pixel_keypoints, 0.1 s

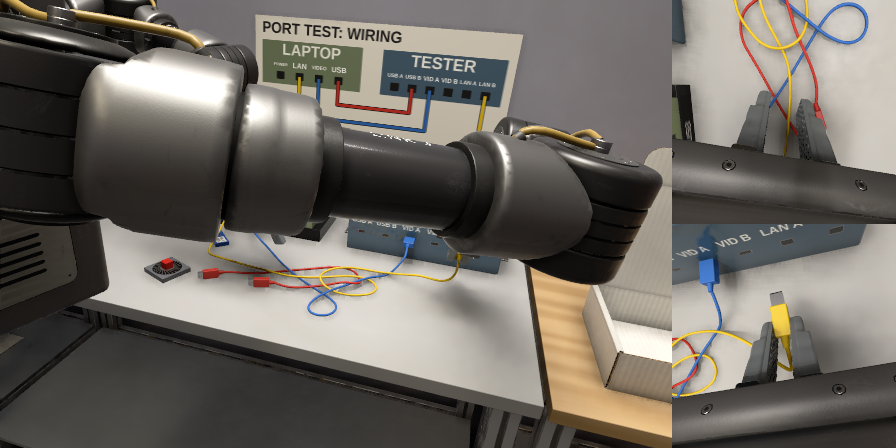R 216 55 858, -7 51 86, 96 25 -7, 14. L -92 14 859, 32 83 45, -47 56 -69, 26. Base. Camera 476, 6 -91 -42

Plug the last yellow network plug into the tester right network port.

R652504507633552509645555507 L417424495433526492445505497 B500500500
